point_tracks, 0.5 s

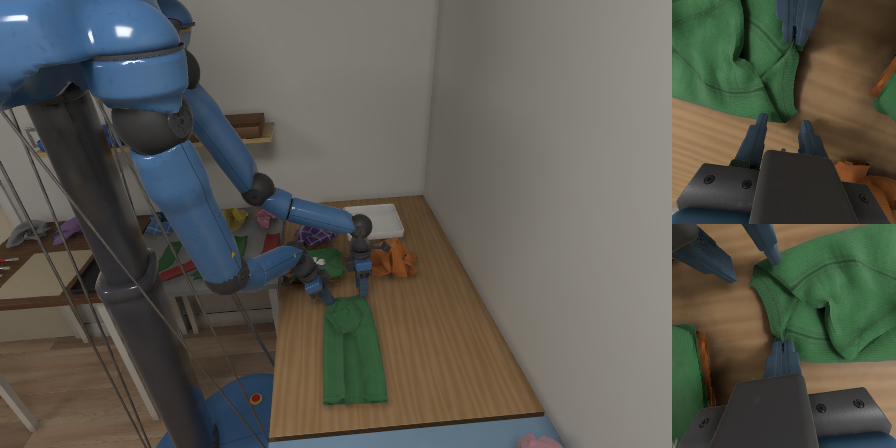R -21 246 1263, 46 71 53, 8 56 -82, 2. L 84 209 1272, 5 90 43, -17 -42 89, 42. Camera 895, -5 -85 -53
0: (310.3, 275.2, 1.199)
1: (328.2, 296.6, 1.272)
2: (328.7, 301.5, 1.254)
10: (359.9, 255.2, 1.220)
11: (358.8, 281.9, 1.299)
12: (363.1, 292.6, 1.244)

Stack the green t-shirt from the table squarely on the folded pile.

0: (310.2, 275.2, 1.199)
1: (328.2, 296.9, 1.271)
2: (328.6, 301.3, 1.255)
10: (360.1, 262.0, 1.233)
11: (359.1, 287.9, 1.312)
12: (363.4, 298.8, 1.257)
